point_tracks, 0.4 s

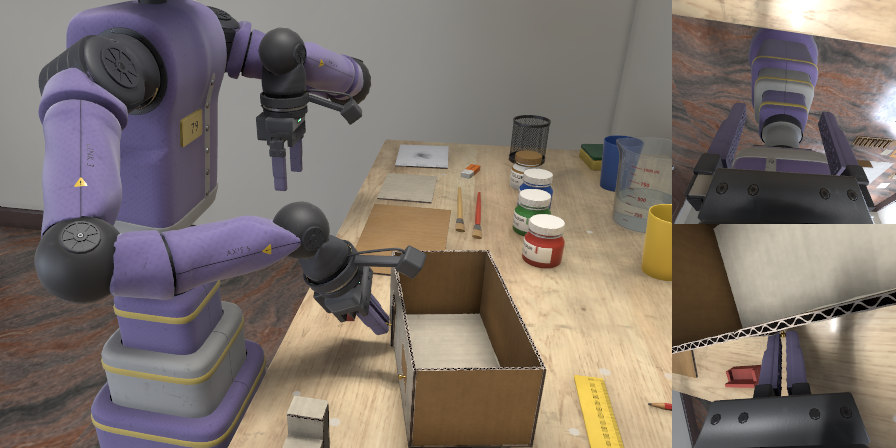R 54 123 750, 53 65 54, -13 70 -71, 4. L -71 -78 893, 1 90 44, -23 44 -87, 68. Camera 1246, -2 -90 -44
0: (327.5, 261.9, 0.685)
1: (378.6, 312.5, 0.759)
2: (377.1, 328.1, 0.742)
10: (283.6, 92.8, 0.840)
11: (278.7, 182.6, 0.855)
12: (296.2, 161.7, 0.932)

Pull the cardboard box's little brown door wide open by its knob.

0: (322.4, 249.8, 0.704)
1: (375.3, 308.9, 0.765)
2: (367.8, 324.5, 0.749)
10: (283.6, 92.8, 0.840)
11: (278.8, 182.6, 0.855)
12: (296.3, 161.7, 0.932)
